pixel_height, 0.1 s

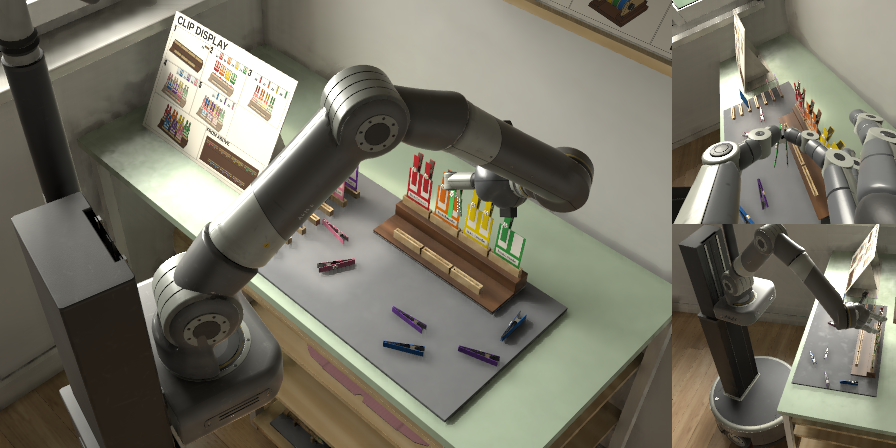R 235 1085 1243, -45 59 67, 89 28 36, 3, tips 0 -16 175, 30 94 177, 0 10 177, -30 94 176. Base. Camera 1361, 0 69 72, 100 0 0

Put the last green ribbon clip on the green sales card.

R489180281523497504497t500518491i500501500m500473485r500500500 B500500500
